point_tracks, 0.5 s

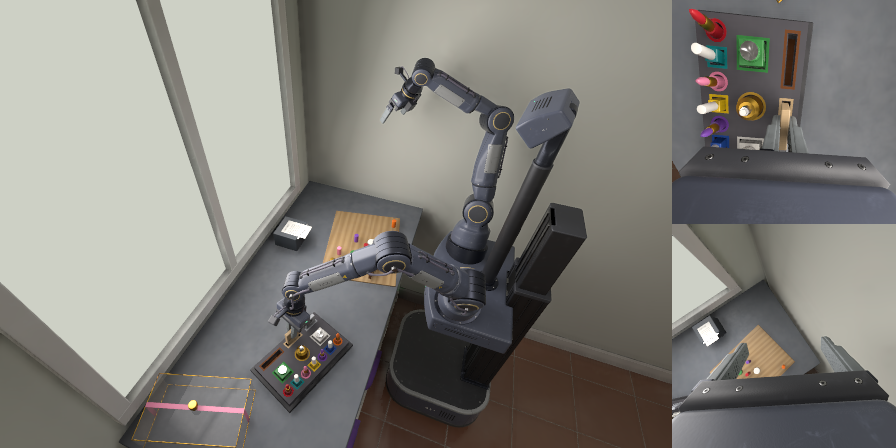R 225 -424 1384, -30 38 87, 77 -44 46, 105. L -148 363 1185, -12 80 59, -74 -47 49, 10. Base. Camera 1169, 0 -72 -70
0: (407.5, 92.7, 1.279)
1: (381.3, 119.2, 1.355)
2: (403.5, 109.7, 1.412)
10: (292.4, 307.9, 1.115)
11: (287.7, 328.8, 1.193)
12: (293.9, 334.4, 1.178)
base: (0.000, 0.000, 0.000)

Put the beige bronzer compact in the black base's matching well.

0: (407.6, 92.7, 1.279)
1: (381.3, 119.2, 1.355)
2: (403.6, 109.7, 1.412)
10: (292.9, 307.9, 1.117)
11: (289.1, 329.6, 1.193)
12: (293.2, 333.3, 1.183)
